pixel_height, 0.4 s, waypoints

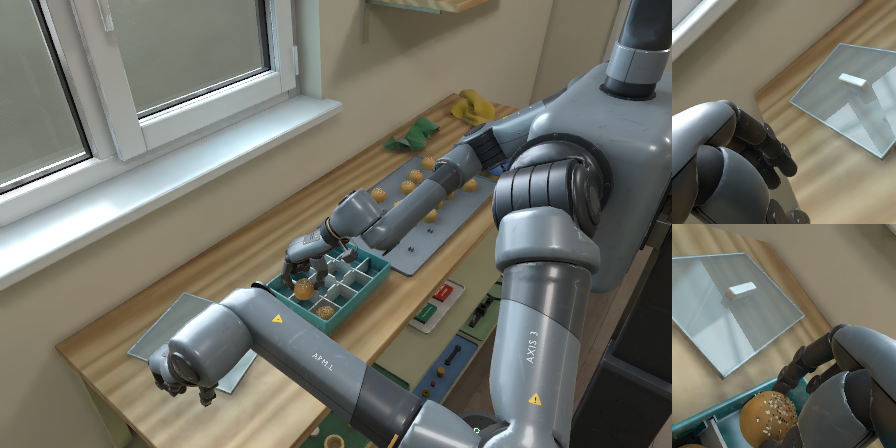R -79 719 770, -5 100 1, -99 -5 14, 22, tips 16 20 123, 26 72 125, 6 45 63, -14 42 56. L -222 633 446, 0 100 0, 77 0 -64, 29, tips 17 -24 123, 26 -70 125, 6 -70 124, -13 -40 67. Base. Camera 801, -1 59 81, 100 1 0

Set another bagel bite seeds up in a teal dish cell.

R304292055500500500485t502503500i499496500m500499503r500499504 L195387169500500500501t500500500i500500499m500500500r500500500 B500500500
